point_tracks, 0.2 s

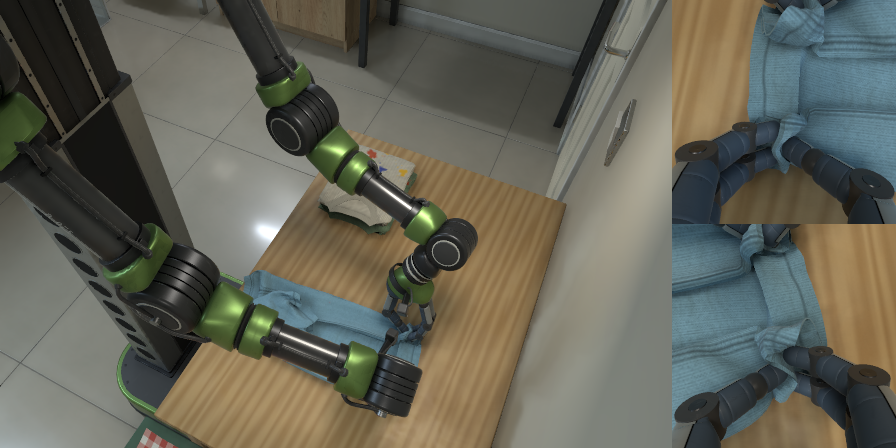R 95 298 1027, 32 38 87, 84 32 -45, 0, tips 0 -6 142, 12 8 144, -12 8 145. L 144 212 1090, 3 85 53, -92 -18 34, 0, tips 0 7 142, 12 -10 145, -12 -10 145. Base. Camera 1805, -1 -59 -81
0: (368.3, 372.3, 0.923)
1: (380.7, 378.8, 1.032)
2: (390.0, 383.5, 1.023)
3: (0.000, -0.006, 0.142)
4: (0.012, 0.008, 0.144)
5: (-0.012, 0.008, 0.145)
10: (409.5, 281.6, 1.027)
11: (402.2, 328.0, 1.093)
12: (411.9, 330.5, 1.086)
13: (0.000, 0.007, 0.142)
14: (0.012, -0.010, 0.145)
15: (-0.012, -0.010, 0.145)
base: (0.000, 0.000, 0.000)

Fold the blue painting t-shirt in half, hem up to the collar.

0: (365.4, 371.6, 0.926)
1: (379.3, 378.7, 1.034)
2: (388.6, 383.3, 1.024)
3: (0.000, 0.005, 0.136)
4: (0.012, -0.002, 0.140)
5: (-0.012, -0.003, 0.141)
10: (406.8, 281.2, 1.029)
11: (400.8, 328.1, 1.094)
12: (410.5, 330.5, 1.087)
13: (0.000, -0.007, 0.135)
14: (0.012, 0.004, 0.139)
15: (-0.012, 0.004, 0.139)
